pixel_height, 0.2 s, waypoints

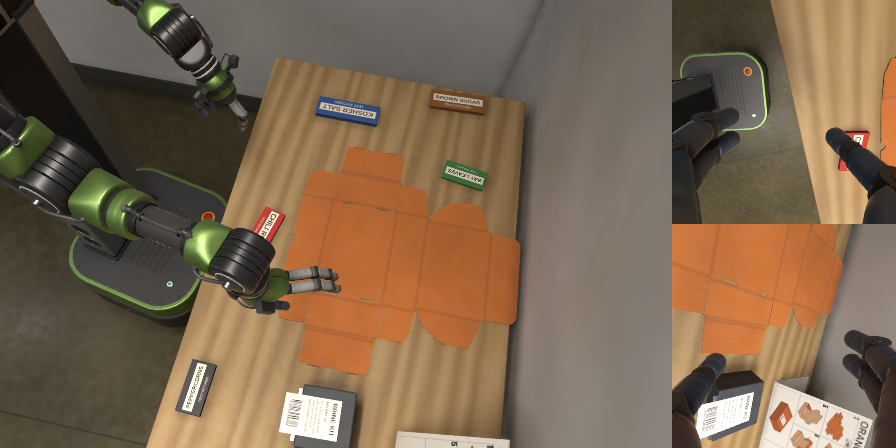R -30 947 300, 63 77 14, 75 -64 17, 106, tips 0 -62 145, 12 61 146, -12 61 146. L -230 1023 747, 1 100 0, 86 -1 -51, 77, tips 0 47 145, 12 -48 147, -12 -48 147. Base. Camera 1200, 2 91 42, 100 -2 0

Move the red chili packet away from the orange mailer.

R306293253500500500501t500500500i500500500m500500500 L221119180500512501483t500486499i500510500m500510500
